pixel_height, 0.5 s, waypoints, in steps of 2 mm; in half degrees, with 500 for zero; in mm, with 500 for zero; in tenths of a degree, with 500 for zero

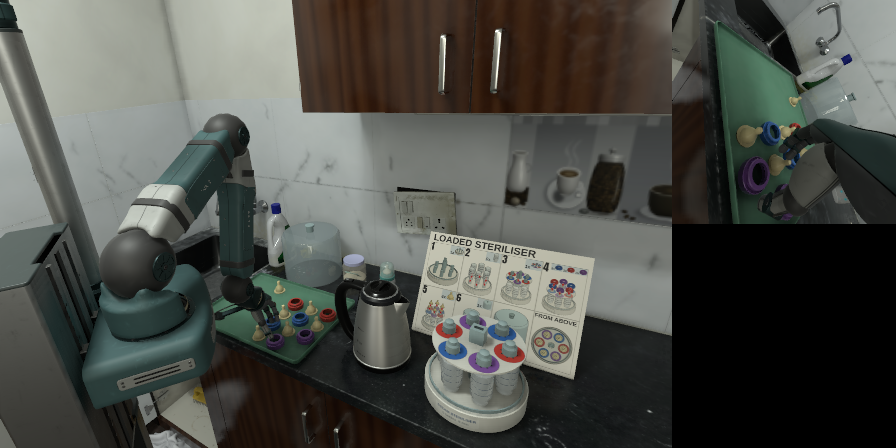R -231 684 914, 27 96 0, -2 0 100, 62, tips 15 9 124, 23 86 125, 6 85 126. Base. Camera 752, -3 38 92, 100 7 0

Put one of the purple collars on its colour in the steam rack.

R273338012500500500490t500506500i500495500m500495500 B500500500
